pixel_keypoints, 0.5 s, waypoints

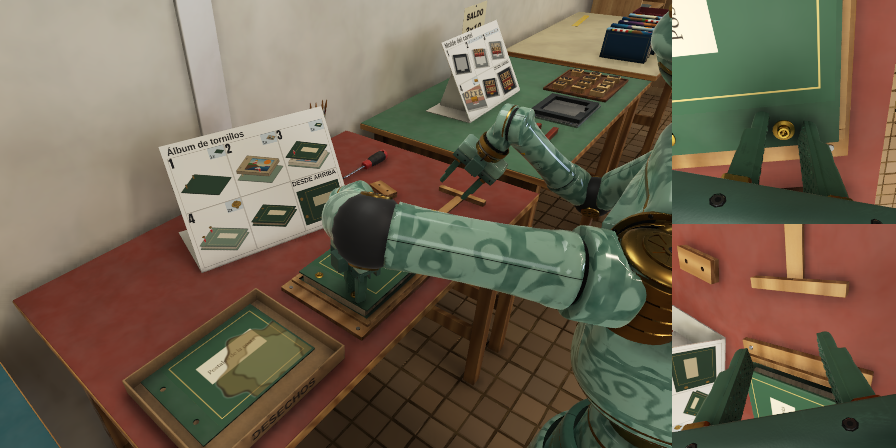R 287 -92 1168, -41 55 72, 75 65 -7, 54. L 40 137 992, 4 82 57, 50 48 -72, 26. Base. Camera 1554, -3 -82 -57

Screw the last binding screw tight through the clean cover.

R649392500 L517529500521603510516595491 B500500500
